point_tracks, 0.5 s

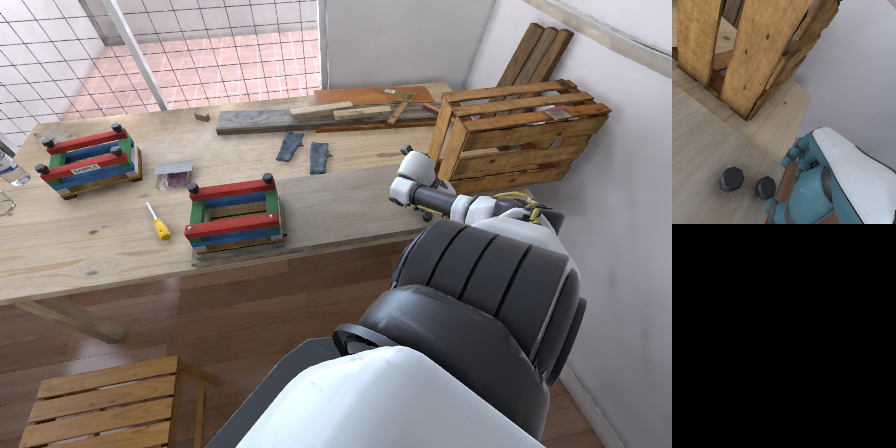R 297 -54 912, 0 59 81, 97 -19 14, 28, tips 15 17 124, 15 77 125, 6 43 74, -10 40 66, -21 39 60. Base. Head -51 54. Camera 793, 0 -59 -81
0: (442.5, 178.0, 0.815)
1: (423.9, 206.9, 0.909)
2: (438.2, 204.1, 0.916)
3: (0.015, 0.017, 0.124)
4: (0.015, 0.077, 0.125)
5: (0.006, 0.043, 0.074)
6: (-0.010, 0.040, 0.066)
7: (-0.021, 0.039, 0.060)
base: (0.000, 0.000, 0.000)
head: (-0.882, 0.939)

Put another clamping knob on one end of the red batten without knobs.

0: (440.0, 183.0, 0.829)
1: (424.4, 210.5, 0.924)
2: (434.2, 208.5, 0.929)
3: (0.015, 0.025, 0.123)
4: (0.015, 0.068, 0.125)
6: (-0.010, 0.040, 0.065)
7: (-0.021, 0.039, 0.059)
